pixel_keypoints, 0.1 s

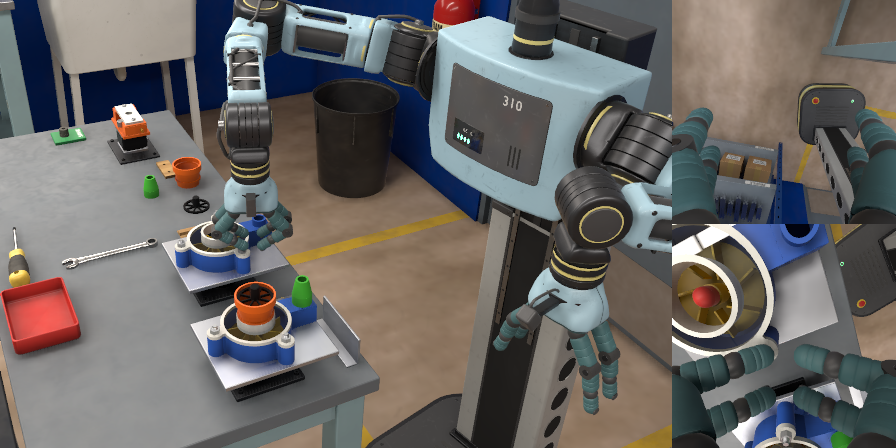R -136 38 1270, -3 84 54, 100 -3 9, 12, tips 19 -14 109, 19 15 109, -19 15 109, -19 -14 109. L 261 168 930, -3 84 54, -64 -43 63, 112, tips 19 66 131, 19 -66 131, -19 -66 131, -19 66 131. Base. Camera 1682, 3 -84 -54

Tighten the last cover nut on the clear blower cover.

R414439500410538496424531505t500500500i500500500m500501500r500500500 L735588500 B500500500
